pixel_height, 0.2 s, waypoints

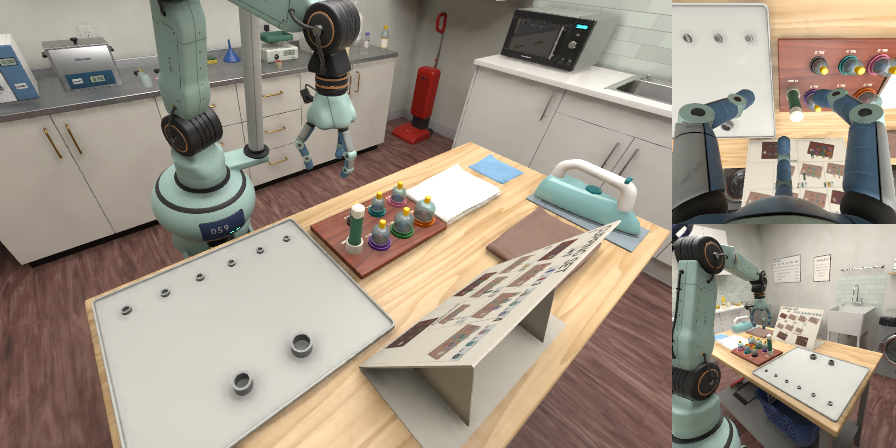R 2 342 606, 2 100 1, 99 -2 12, 75, tips 0 -45 147, 39 22 147, -39 23 147. Base. Camera 588, 2 65 76, 100 -4 0

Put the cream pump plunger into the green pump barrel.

R321156250501500501501t500500500i500500500m500500500
